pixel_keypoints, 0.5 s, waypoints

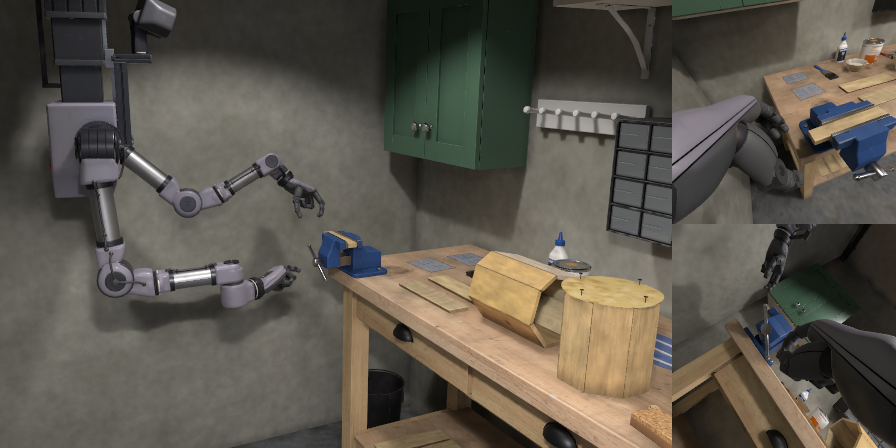R -126 197 2026, 75 45 50, 25 -88 41, 0, tips 33 78 94, 27 111 121, 5 41 64, -11 38 59, -27 36 54. L -90 -36 2305, 19 96 -21, -91 9 -41, 60, tips 15 -9 124, 24 -85 125, 5 -84 125, -11 -40 66, -27 -38 59. Base. Camera 1531, 1 -97 -22

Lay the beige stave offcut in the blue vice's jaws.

R427571500457599500459590500t501500500i500501501m500500500r500500500l500500501 L463432502458481500482478502t500500500i500500500m500500500r500500500l500500500 B500500501
